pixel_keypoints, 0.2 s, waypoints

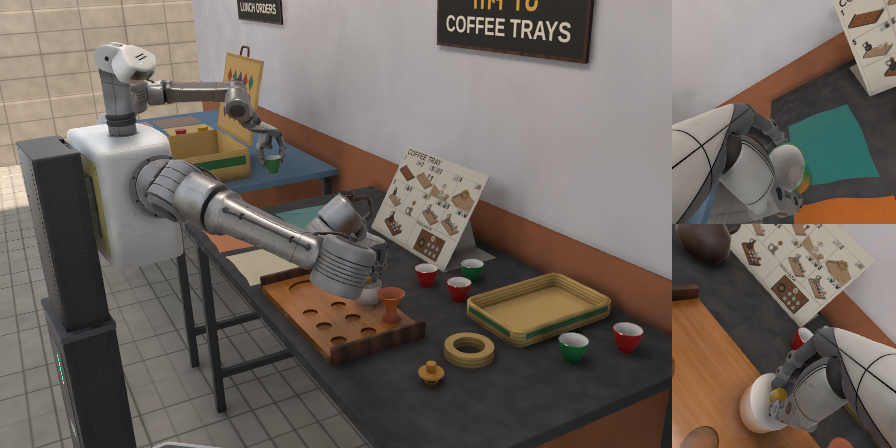R 85 136 1706, 6 94 34, 70 -28 66, 13, tips 15 32 134, 26 61 136, 7 61 136, -11 46 62. L -214 -214 2217, 5 93 36, -70 29 -65, 49, tips 13 -17 134, 26 -81 136, 7 -83 135, -11 -47 60. Base. Camera 828, -4 -93 -36

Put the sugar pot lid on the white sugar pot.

R530512500526581499537573502t499497500i500503500m500503500r500500500 L433351500430406502441401498t500490499i499504500m500505499r500500500 B500500500
